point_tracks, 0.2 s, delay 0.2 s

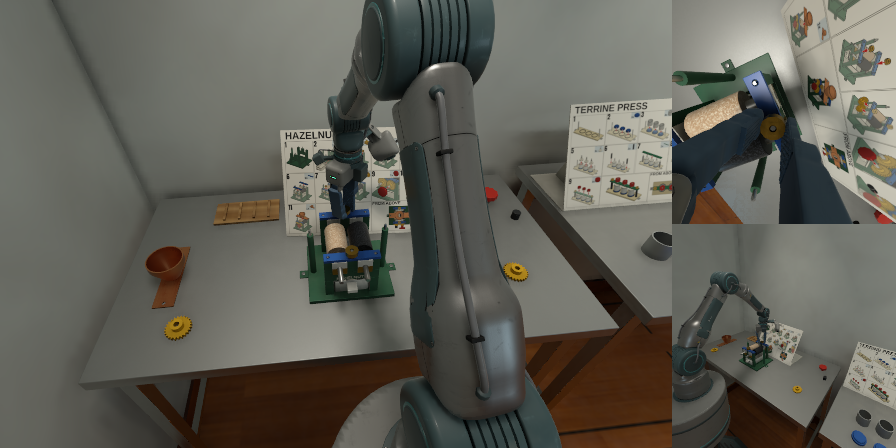R 30 -44 882, 2 74 67, 56 -57 61, 27. Base. Camera 713, -2 -74 -67
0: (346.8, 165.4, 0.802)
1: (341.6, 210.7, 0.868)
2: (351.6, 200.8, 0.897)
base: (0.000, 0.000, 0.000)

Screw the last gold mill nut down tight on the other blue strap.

0: (346.7, 165.1, 0.802)
1: (340.2, 211.7, 0.865)
2: (352.5, 199.5, 0.900)
